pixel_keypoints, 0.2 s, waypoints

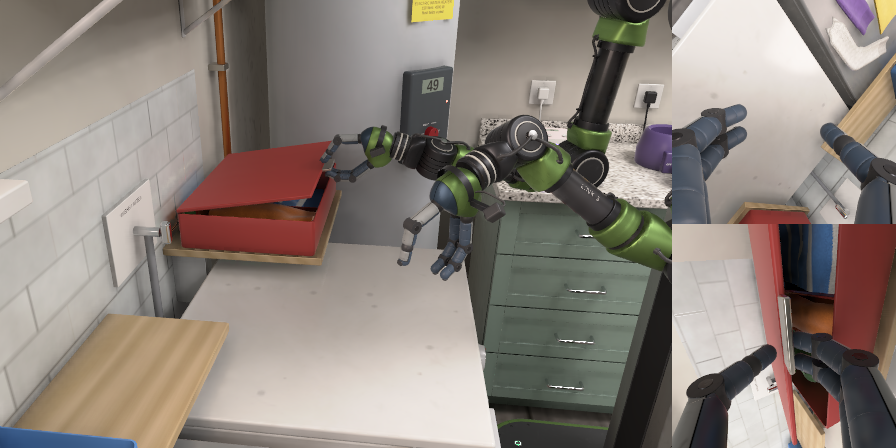R -14 -133 1312, -91 32 26, 39 85 34, 13, tips 0 -16 145, 12 15 147, -12 15 146. L 137 59 905, -41 90 14, -74 -24 -63, 69, tips 0 43 145, 12 -42 147, -12 -43 147. Base. Camera 628, 1 -91 -42

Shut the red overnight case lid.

R542382499490402500495418498t500500500i500498500m500499500 L621450500567546498606563501t500500500i500500500m500500500 B500500500
